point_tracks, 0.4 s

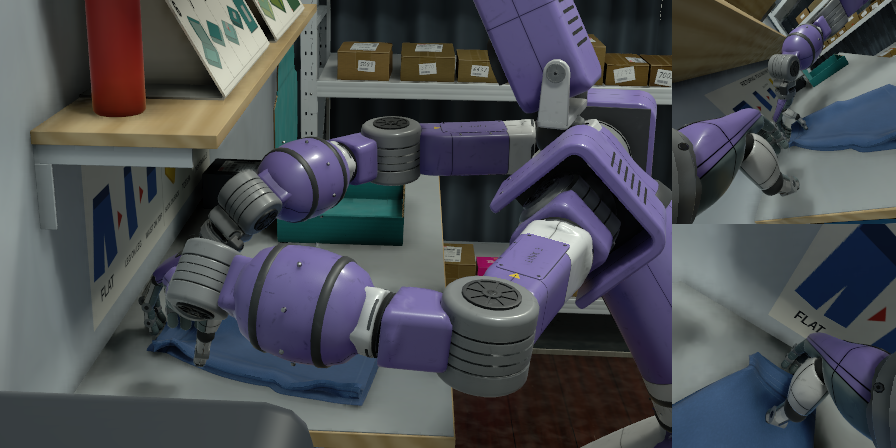R -226 151 1505, -1 94 33, -98 -7 18, 65, tips 15 7 125, 21 87 125, 4 87 125, -13 87 122. L -170 139 1264, -15 77 62, 21 64 -74, 45, tips 15 -17 125, 21 -77 126, 4 -77 126, -13 -77 122. Base. Camera 655, 1 -94 -33
0: (176.5, 249.5, 1.465)
1: (208.1, 328.8, 1.497)
2: (152.5, 323.7, 1.513)
3: (0.015, 0.007, 0.125)
4: (0.021, 0.087, 0.125)
5: (0.004, 0.087, 0.125)
6: (-0.013, 0.087, 0.122)
10: (203.7, 263.9, 1.189)
11: (199.8, 356.1, 1.240)
12: (193.9, 317.8, 1.288)
13: (0.015, -0.017, 0.125)
14: (0.021, -0.077, 0.126)
15: (0.004, -0.077, 0.126)
16: (-0.013, -0.077, 0.122)
base: (0.000, 0.000, 0.000)

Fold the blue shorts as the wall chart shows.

0: (176.6, 252.7, 1.467)
1: (206.2, 331.7, 1.500)
2: (154.7, 326.9, 1.514)
3: (0.015, 0.010, 0.125)
4: (0.021, 0.085, 0.125)
5: (0.004, 0.085, 0.125)
6: (-0.013, 0.084, 0.122)
10: (203.8, 263.9, 1.190)
11: (199.9, 356.2, 1.240)
12: (194.0, 317.7, 1.288)
13: (0.015, -0.016, 0.125)
14: (0.021, -0.076, 0.126)
15: (0.004, -0.076, 0.126)
